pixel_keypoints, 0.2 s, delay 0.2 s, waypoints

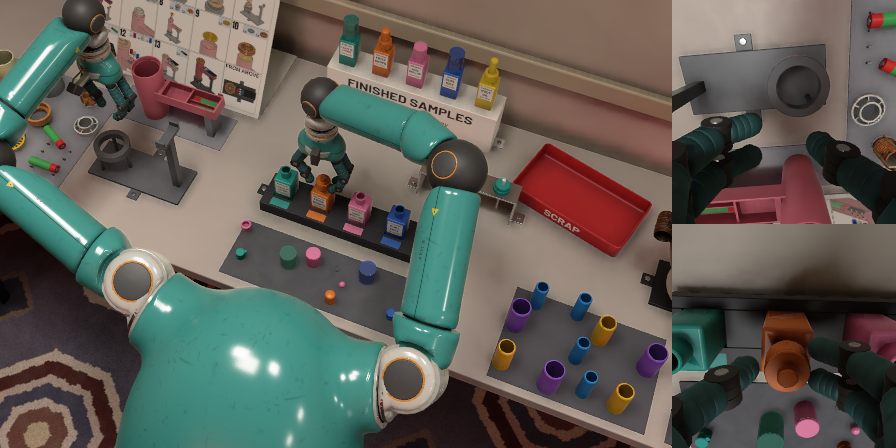R -27 -85 1749, -1 56 83, 95 26 -16, 31, tips 0 -25 146, 12 24 147, -12 23 146. L -434 -228 1741, -1 55 84, -86 -43 27, 28, tips 0 23 146, 12 -22 147, -12 -22 146. Base. Camera 1520, 2 -55 -84

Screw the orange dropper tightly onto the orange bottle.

R485375499472441494499425506t500500500i500500500m500500500 L263257499264314500286330499t500500500i500500500m500500500 B500500500
